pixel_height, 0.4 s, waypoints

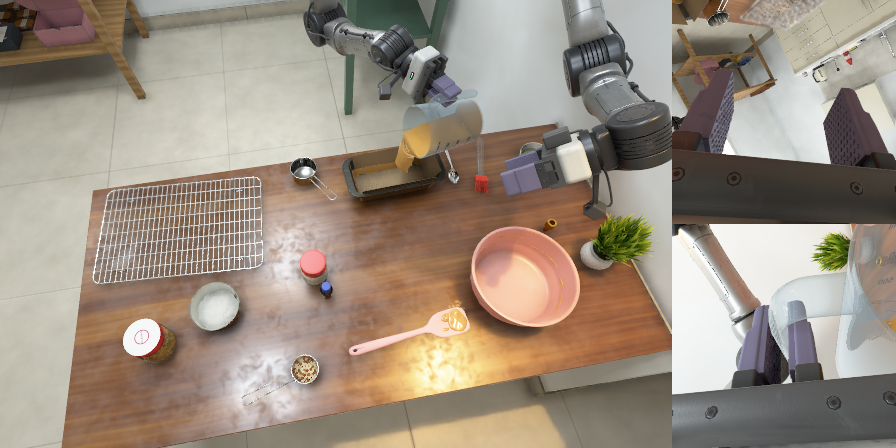R 233 620 614, 65 6 -76, -16 98 -7, 10. L 289 551 368, -81 59 2, -43 -57 -70, 70. Base. Camera 896, -1 89 45, 100 1 0

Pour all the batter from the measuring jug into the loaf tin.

R440097281506500486490 L513175346 B500500500
